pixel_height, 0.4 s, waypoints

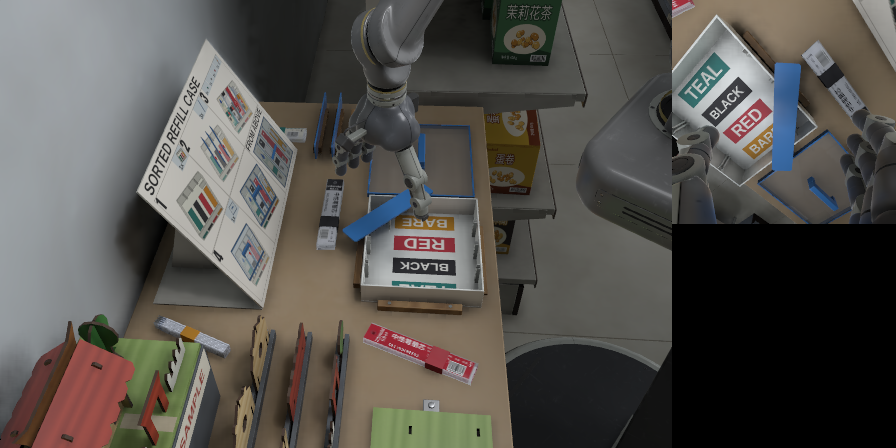R 52 768 854, 0 100 0, -63 0 77, 149, tips 0 -88 176, 30 85 178, 0 85 178, -30 84 181. Base. Camera 894, -3 71 70, 100 4 0

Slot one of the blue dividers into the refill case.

R387182123504500504469t500513500i500481500m500481500r500484498
